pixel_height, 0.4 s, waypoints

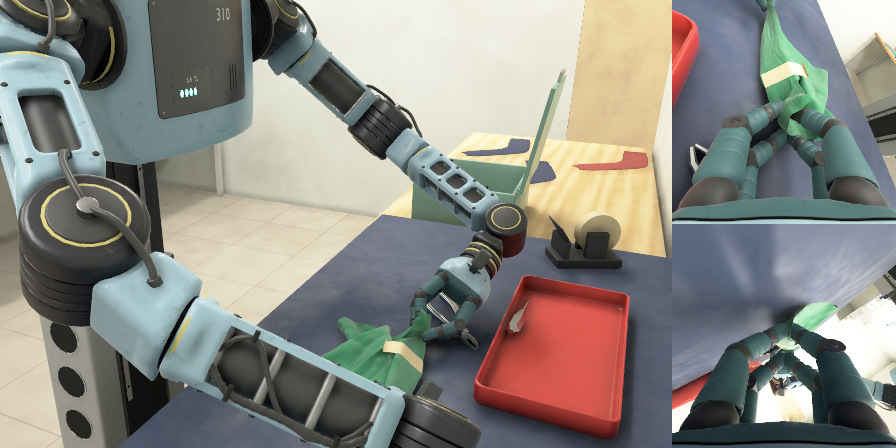R 63 443 555, -3 55 84, -83 -48 28, 0, tips 20 -2 130, 19 9 135, -19 5 132, -19 -4 132. L 130 459 774, -64 50 -59, -77 -48 43, 0, tips 17 6 130, 19 -6 133, -19 -2 130, -19 7 133. Base. Camera 485, 0 35 94, 100 -1 0

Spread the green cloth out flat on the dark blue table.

R391422041499500500500t499532475i500449451m500456458r500545456 L424335020500500500500t501468477i500546456m500541460r500453455 B500500500
